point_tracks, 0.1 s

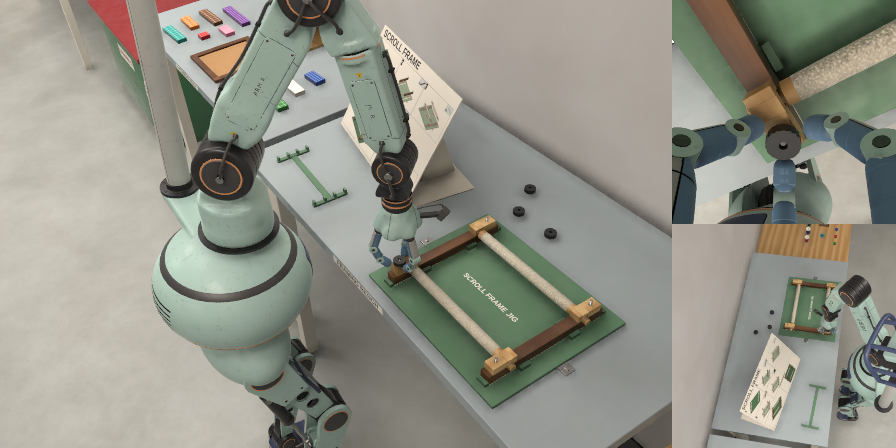R 132 73 1384, 10 74 66, -47 62 -63, 34, tips 0 -25 147, 22 12 147, -21 13 146. Base. Camera 1047, -10 -74 -66
0: (396.6, 214.7, 1.304)
1: (403.9, 249.8, 1.401)
2: (393.4, 266.8, 1.367)
3: (0.000, -0.025, 0.147)
4: (0.022, 0.012, 0.147)
5: (-0.021, 0.013, 0.146)
base: (0.000, 0.000, 0.000)

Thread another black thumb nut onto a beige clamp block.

0: (396.5, 213.0, 1.301)
1: (404.0, 248.1, 1.398)
2: (393.2, 265.4, 1.363)
4: (0.021, 0.013, 0.147)
5: (-0.022, 0.013, 0.146)
